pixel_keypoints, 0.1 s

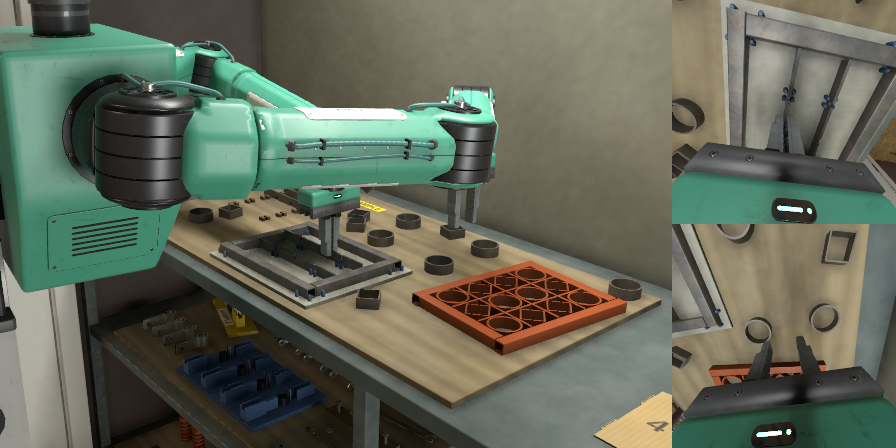R 233 -10 1439, -1 95 33, 77 -20 60, 36. L -13 45 1446, -1 94 33, -77 20 -60, 4. Base. Camera 1422, 1 -94 -33

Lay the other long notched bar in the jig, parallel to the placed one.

R629396500614495500634486500 L492445501488539502496536500 B500500500
